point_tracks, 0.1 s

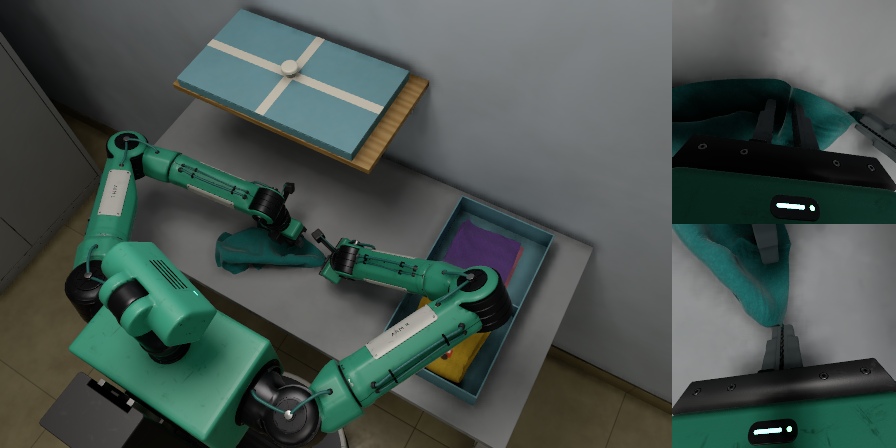R -15 97 1600, -25 4 97, 53 -83 17, 2. L -112 49 1643, 28 45 85, 83 33 -45, 21. Base. Camera 1452, -8 -50 -86
0: (340.9, 260.0, 1.484)
1: (327.3, 262.6, 1.598)
2: (331.6, 255.8, 1.602)
10: (278.7, 220.9, 1.542)
11: (300.4, 243.2, 1.634)
12: (288.5, 238.0, 1.653)
base: (0.000, 0.000, 0.000)

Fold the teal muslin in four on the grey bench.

0: (341.9, 260.6, 1.483)
1: (328.4, 262.9, 1.598)
2: (332.4, 256.6, 1.601)
10: (278.6, 220.0, 1.539)
11: (301.4, 242.9, 1.630)
12: (287.5, 236.8, 1.652)
